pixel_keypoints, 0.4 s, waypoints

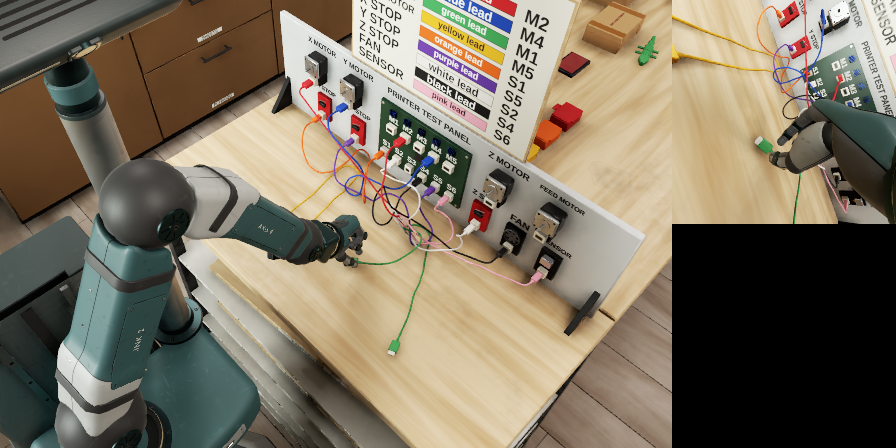R 38 63 1187, 34 61 72, 36 -79 50, 5, tips 15 33 124, 15 62 125, 7 43 74. Base. Camera 1009, -1 -62 -78

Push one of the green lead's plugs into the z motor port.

R500485501512553499516541498t500503500i500495500m500500500 B500500500
